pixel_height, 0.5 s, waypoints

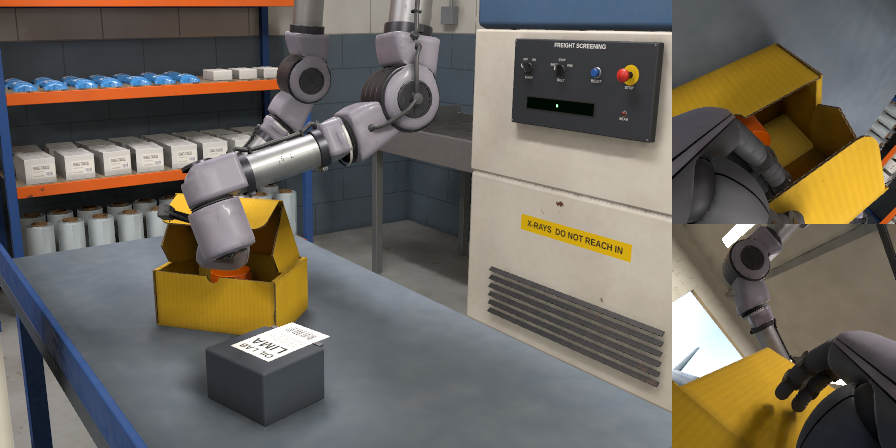R -154 388 1348, 8 38 -92, 18 -91 -36, 67, tips 14 5 124, 24 87 126, 5 87 126, -11 40 66, -27 38 59. L -196 315 1222, -5 -29 96, 18 -94 -28, 0, tips 16 -39 123, 21 -54 124, 5 -50 122, -12 -43 55, -28 -40 51. Base. Camera 505, 0 26 97, 100 1 0

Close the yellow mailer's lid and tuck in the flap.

R250241117501500500497t499502500i500500500m500499500r500500500l500500500 L219227172490506474500t502479491i499513495m500507498r500501500l500500500 B500500500
